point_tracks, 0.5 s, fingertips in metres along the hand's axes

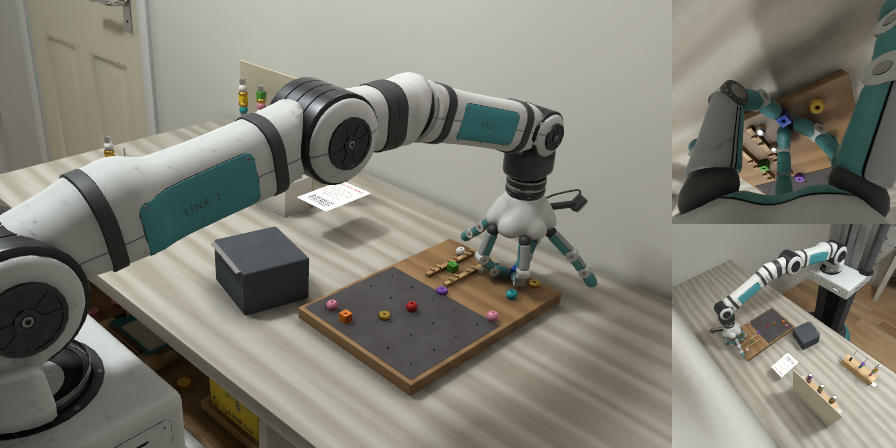R 291 82 1172, 1 87 49, -64 38 -67, 22, tips 0 -19 132, 113 -37 129, 12 15 133, -11 15 132, -113 -37 129. Base. Camera 622, 3 -89 -46
0: (521.5, 208.0, 1.114)
1: (518.9, 267.6, 1.186)
2: (506.8, 278.4, 1.158)
3 thumb: (0.000, -0.019, 0.132)
4 index: (0.113, -0.037, 0.129)
5 middle: (0.012, 0.015, 0.133)
6 ring: (-0.011, 0.015, 0.132)
7 little: (-0.113, -0.037, 0.129)
base: (0.000, 0.000, 0.000)

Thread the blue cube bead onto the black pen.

0: (521.3, 207.8, 1.114)
1: (517.7, 268.4, 1.183)
2: (507.8, 277.1, 1.161)
3 thumb: (0.000, -0.015, 0.132)
4 index: (0.112, -0.036, 0.130)
5 middle: (0.010, 0.013, 0.133)
6 ring: (-0.010, 0.012, 0.132)
7 little: (-0.113, -0.036, 0.129)
